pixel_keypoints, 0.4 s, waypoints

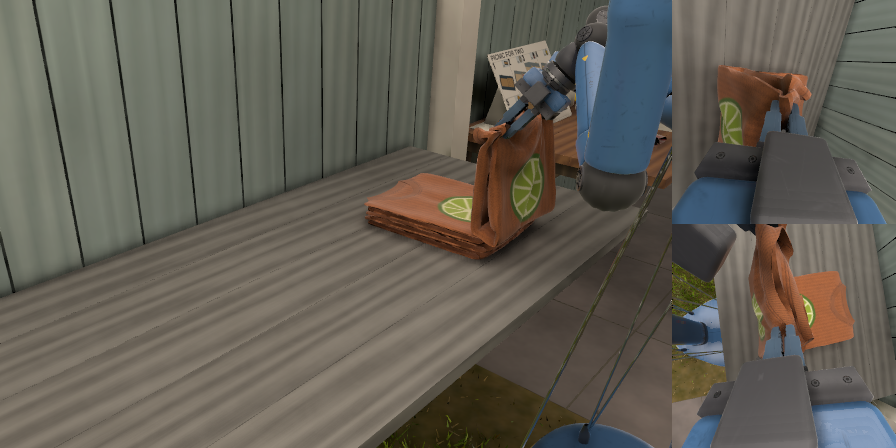R 451 -248 1379, -57 82 9, -71 -54 46, 8. L 339 -190 1264, -61 62 49, -60 -77 24, 13. Base. Camera 652, 0 -91 -42

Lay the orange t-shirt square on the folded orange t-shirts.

R732267509703338510695332508 L707298509658355509667370510 B500500500
